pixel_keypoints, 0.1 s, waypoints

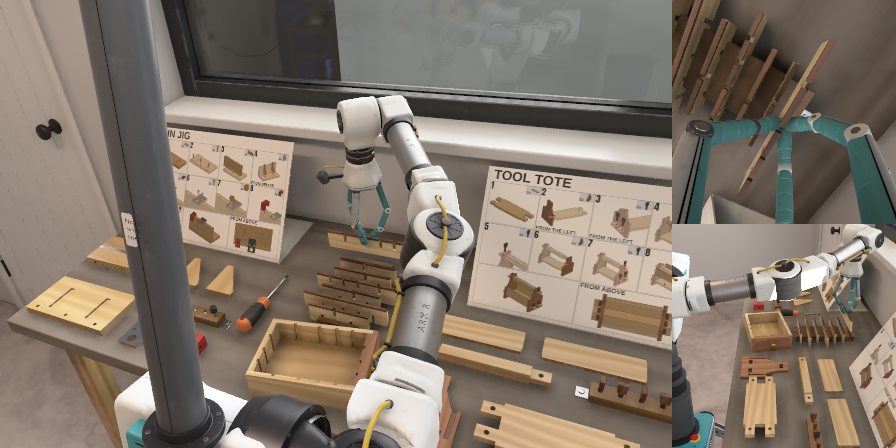R 69 32 1253, 9 83 55, 42 -54 73, 1, tips 0 -9 199, 5 3 199, -4 3 199. Base. Camera 831, -9 -83 -55

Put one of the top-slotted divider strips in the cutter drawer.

R504487419507562425510556422t500512496i489489495m511491495 B499500500
